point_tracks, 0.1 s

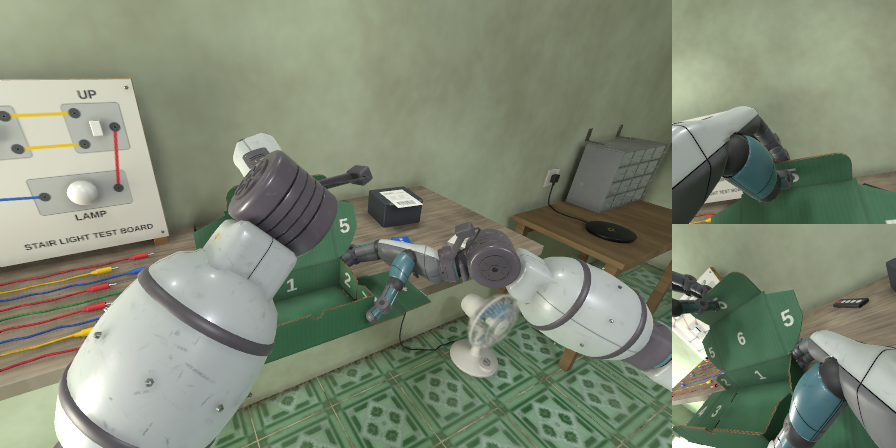R 31 121 617, -81 57 -14, -44 -42 79, 119, tips 18 -15 149, 30 134 148, 7 134 154. L -108 -62 571, -6 28 96, 52 82 -21, 0, tips 22 -50 151, 29 -67 155, 5 -70 156. Base. Camera 1250, 2 -89 -46
0: (401.3, 250.0, 0.634)
1: (371.0, 310.4, 0.562)
2: (335.6, 267.5, 0.672)
3: (0.018, -0.015, 0.149)
4: (0.030, 0.134, 0.148)
5: (0.007, 0.134, 0.154)
10: (262.7, 153.8, 0.456)
11: (275.9, 191.9, 0.569)
12: (270.4, 182.7, 0.573)
13: (0.022, -0.050, 0.151)
14: (0.029, -0.067, 0.155)
15: (0.005, -0.070, 0.156)
base: (0.000, 0.000, 0.000)

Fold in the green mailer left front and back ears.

0: (401.1, 250.3, 0.636)
1: (370.0, 309.6, 0.566)
2: (336.1, 268.7, 0.672)
3: (0.015, -0.006, 0.150)
4: (0.030, 0.128, 0.150)
5: (0.006, 0.115, 0.156)
10: (263.4, 179.7, 0.497)
11: (272.7, 206.4, 0.612)
12: (267.4, 197.5, 0.615)
13: (0.023, -0.062, 0.147)
14: (0.029, -0.053, 0.149)
15: (0.006, -0.060, 0.151)
